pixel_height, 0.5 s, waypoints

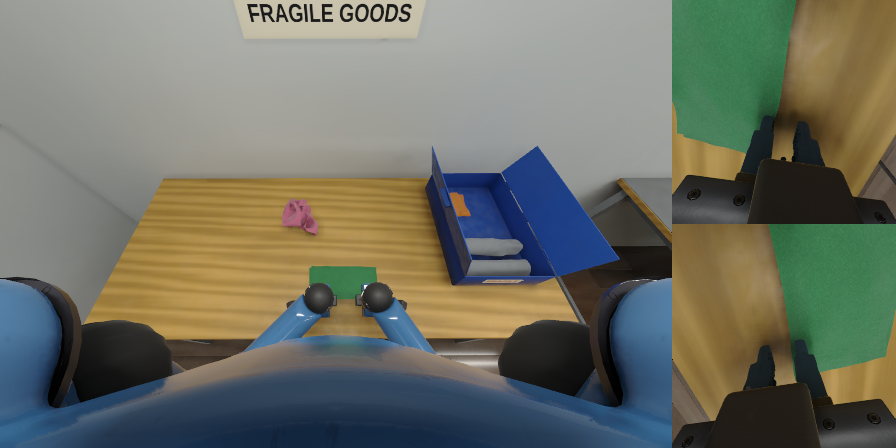R 106 804 184, 0 98 17, 0 -17 98, 24. L -43 805 183, 0 98 18, 0 18 -98, 24. Base. Head 0 58. Camera 830, 0 85 53, 100 0 0

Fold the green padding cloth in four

R366302026499500500500 L323302026499500500500 B500500500
